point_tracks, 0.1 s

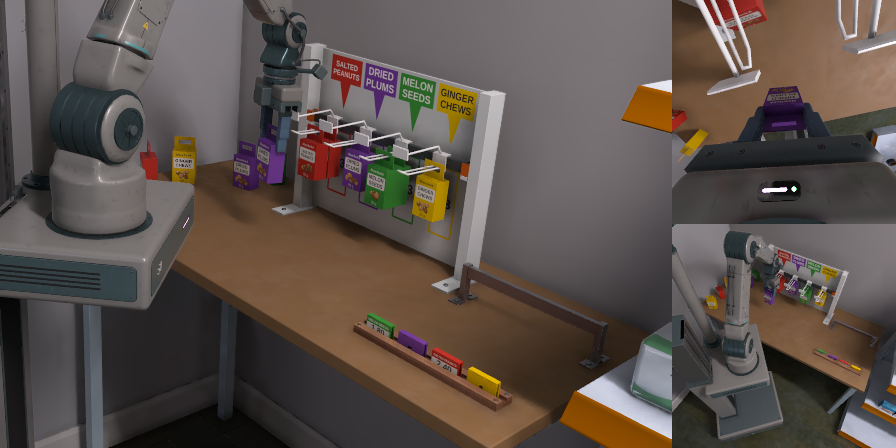R -126 -164 1754, -12 94 33, 55 34 -76, 53. Base. Camera 707, 8 -93 -36
0: (278.1, 81.4, 1.715)
1: (263.0, 136.1, 1.781)
2: (281.1, 145.8, 1.726)
base: (0.000, 0.000, 0.000)

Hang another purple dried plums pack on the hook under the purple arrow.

0: (300.2, 87.1, 1.703)
1: (282.1, 142.4, 1.765)
2: (304.7, 151.7, 1.716)
